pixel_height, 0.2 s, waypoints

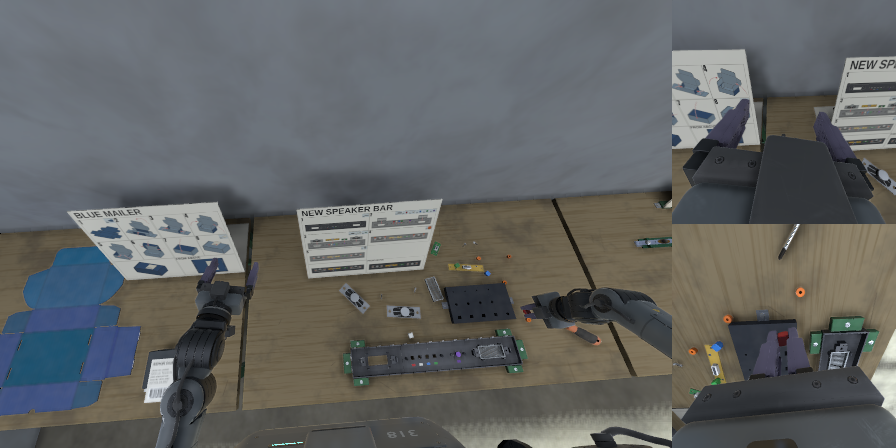R 644 857 33, 1 100 0, 21 0 -98, 15. L -266 633 135, 0 46 89, 99 14 -8, 94. Base. Head -4 68. Camera 945, 0 93 38, 100 0 0

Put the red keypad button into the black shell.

R512317088500503501496 L234266312 B500500500
